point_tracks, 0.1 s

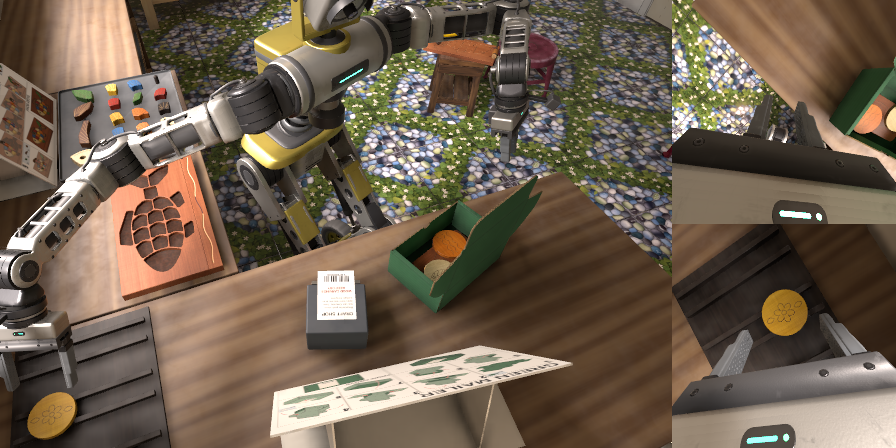R -511 272 785, 3 95 30, -100 4 -4, 89. L 412 -172 1079, 21 73 65, -56 63 -53, 30. Base. Camera 867, 0 -64 -77
0: (24.9, 317.9, 0.750)
1: (73.2, 377.7, 0.787)
2: (8.7, 381.3, 0.783)
10: (509.9, 105.8, 1.001)
11: (503.8, 156.9, 1.066)
12: (511.4, 145.4, 1.092)
base: (0.000, 0.000, 0.000)

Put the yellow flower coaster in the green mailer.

0: (29.3, 337.6, 0.757)
1: (80.5, 395.6, 0.796)
2: (9.6, 399.7, 0.791)
10: (509.9, 105.9, 1.001)
11: (503.8, 157.0, 1.066)
12: (511.4, 145.5, 1.092)
